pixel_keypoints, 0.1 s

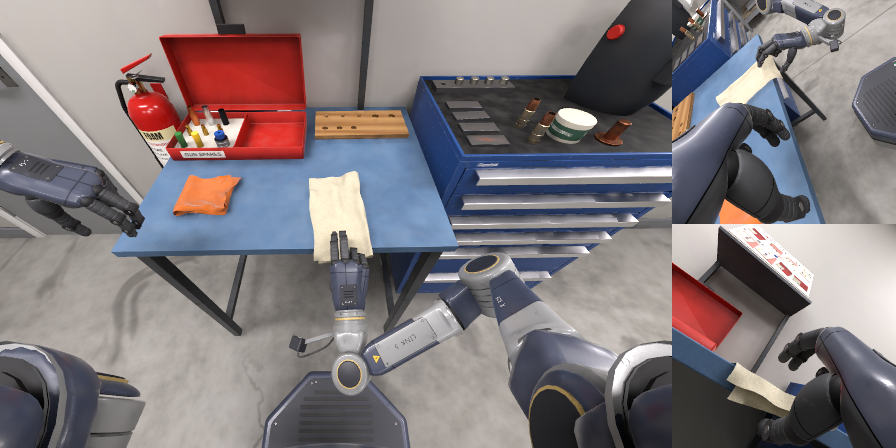R 6 63 568, -4 -52 85, -2 -86 -52, 66, tips 15 7 125, 23 89 126, 6 87 125, -10 40 66, -22 39 59. L -391 8 424, 0 61 79, -100 7 -5, 65, tips 15 -7 124, 24 -86 125, 7 -87 125, -10 -41 66, -21 -39 59. Base. Head 0 52. Camera 1340, 0 -61 -79

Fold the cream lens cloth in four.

R505594504502555497501517507t501506499i500496500m500496500r500500500l501499500 L207425500249508500296503500t500499501i500500500m500501501r500500500l500500500
